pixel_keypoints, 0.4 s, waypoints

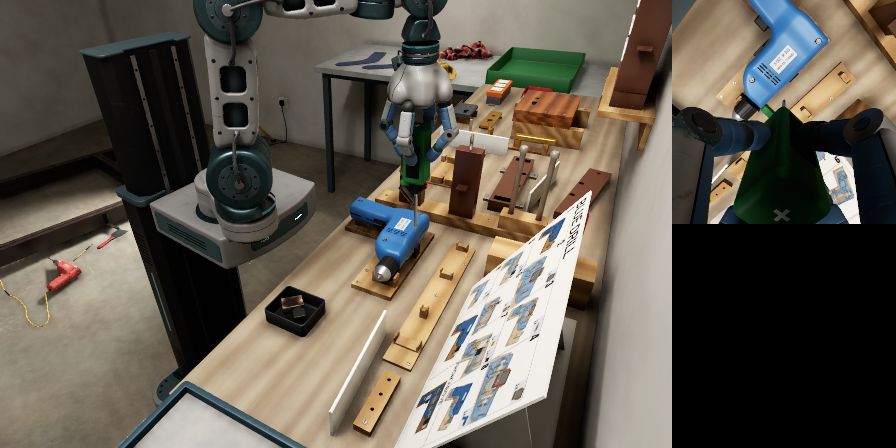R 148 -133 828, 7 84 54, 86 22 -45, 34, tips 0 -27 156, 26 0 156, 0 26 157, -27 0 156. Base. Camera 624, -3 -83 -55

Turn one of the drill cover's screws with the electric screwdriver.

R553293514540388510560393519t500538475i448500455m500447452r553500454 B500500500
